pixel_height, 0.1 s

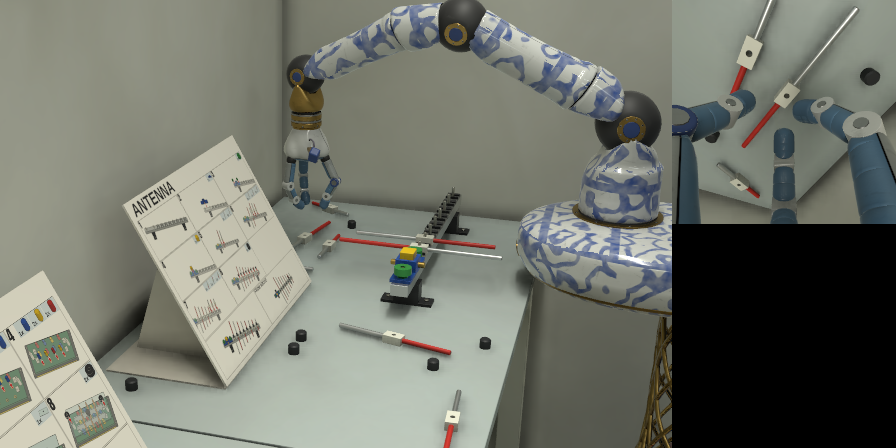R -46 622 1935, 2 100 -1, -94 2 33, 29, tips 0 -34 147, 15 8 147, -15 9 146. Base. Camera 713, 1 33 94, 100 -2 0

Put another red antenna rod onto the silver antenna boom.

R297200086501512501501i500500500m500500500 B500500500
